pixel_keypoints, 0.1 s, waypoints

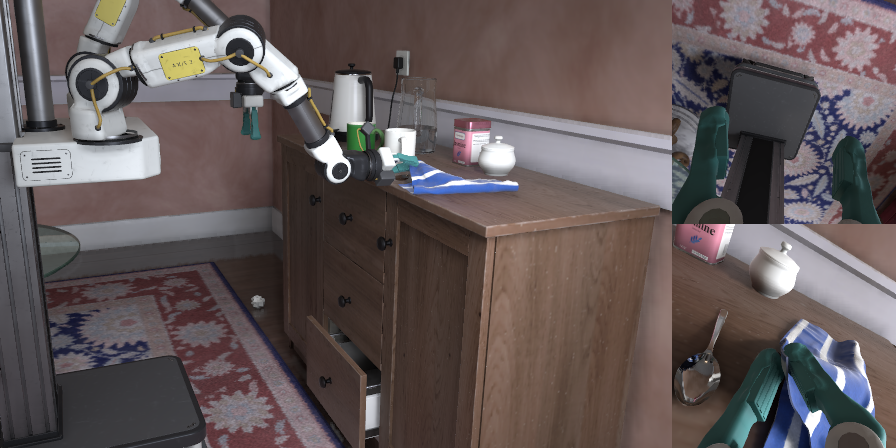R 167 -135 1420, 90 -7 43, 35 -46 -81, 1. L -208 -223 1548, -1 96 28, 39 26 -88, 72. Camera 1109, 1 -96 -28

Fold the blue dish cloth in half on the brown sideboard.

R524416491570417490573411494 L413287500420366500409359500
